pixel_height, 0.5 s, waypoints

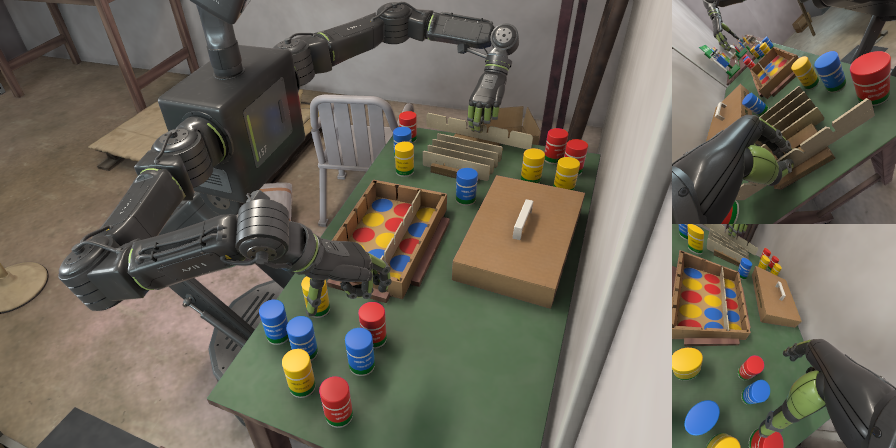R -51 639 577, 0 100 0, 92 0 40, 96, tips 15 -12 123, 24 105 124, 6 106 125, -10 40 67, -22 39 60. L 293 763 1246, -3 100 -5, 52 6 85, 0, tips 15 -39 124, 23 -52 125, 6 -52 125, -10 -40 63, -21 -39 57. Base. Camera 821, -7 65 76, 99 10 0

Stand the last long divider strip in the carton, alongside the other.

R345294182t500500500i499500500m500500500r500500500l500500500 L477101133499496500501t502482493i498508497m499510495r500500495l500500496 B500500500
